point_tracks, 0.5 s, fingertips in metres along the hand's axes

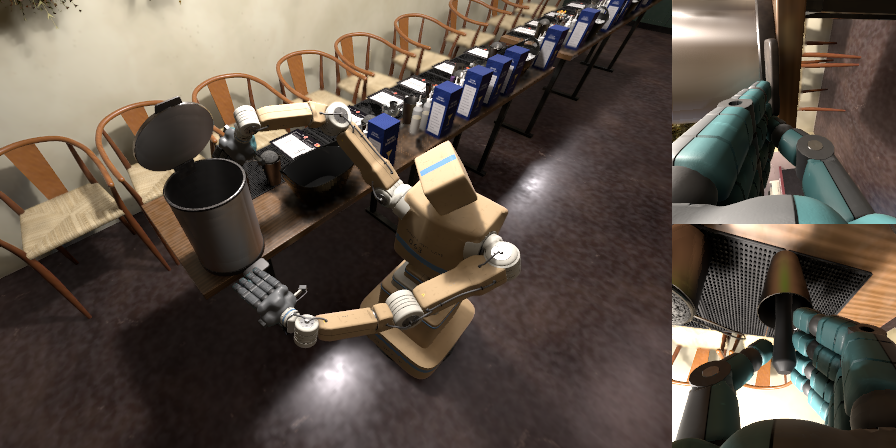R -401 -239 1259, -42 36 83, -57 61 -55, 21, tips 0 -26 181, 43 21 184, 14 21 184, -14 21 184, -43 21 184. L -286 218 1102, -74 -38 55, 13 73 67, 0, tips 0 -15 179, 43 -25 197, 14 -25 197, -14 -25 197, -43 -25 197. Camera 964, -1 -67 -74
0: (238.7, 145.2, 1.159)
1: (237.3, 159.7, 1.271)
2: (229.6, 165.0, 1.248)
3 thumb: (0.000, -0.026, 0.181)
4 index: (0.043, 0.021, 0.184)
5 middle: (0.014, 0.021, 0.184)
6 ring: (-0.014, 0.021, 0.184)
7 little: (-0.043, 0.021, 0.184)
10: (274.3, 304.5, 1.035)
11: (253.1, 287.9, 1.108)
12: (251.4, 284.5, 1.095)
13 thumb: (0.000, -0.015, 0.179)
14 index: (0.043, -0.025, 0.197)
15 middle: (0.014, -0.025, 0.197)
16 ring: (-0.014, -0.025, 0.197)
17 little: (-0.043, -0.025, 0.197)

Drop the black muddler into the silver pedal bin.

0: (238.6, 136.6, 1.136)
1: (233.5, 153.5, 1.239)
2: (229.6, 156.7, 1.225)
3 thumb: (0.000, -0.009, 0.174)
4 index: (0.043, 0.010, 0.181)
5 middle: (0.014, 0.011, 0.180)
6 ring: (-0.014, 0.010, 0.181)
7 little: (-0.043, 0.010, 0.181)
10: (274.5, 304.9, 1.041)
11: (253.7, 288.9, 1.116)
12: (252.0, 285.4, 1.103)
13 thumb: (0.000, -0.043, 0.158)
14 index: (0.043, 0.032, 0.175)
15 middle: (0.014, -0.017, 0.196)
16 ring: (-0.014, -0.017, 0.196)
17 little: (-0.043, -0.014, 0.195)
